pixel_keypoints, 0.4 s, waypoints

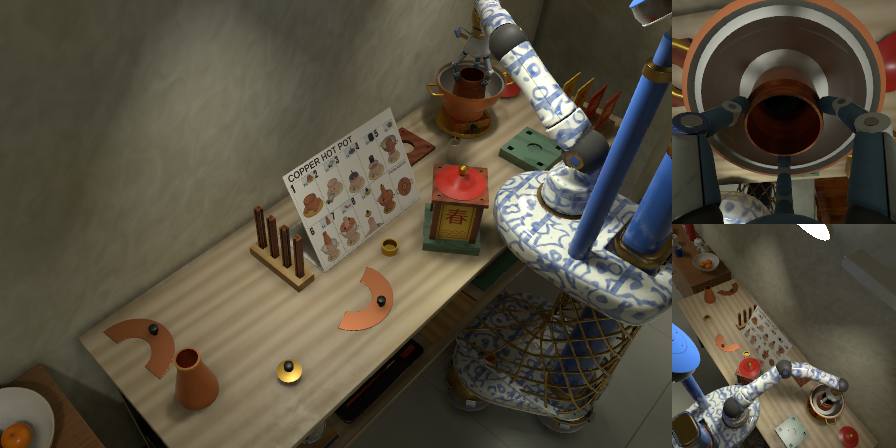R 450 -490 2022, -1 68 74, 99 -10 10, 86, tips 0 -52 146, 44 26 147, -44 26 146. Base. Camera 1339, 0 -68 -73

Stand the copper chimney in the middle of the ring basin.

R641217476616268477652264478t500495500i506503500m493503500 B500500501
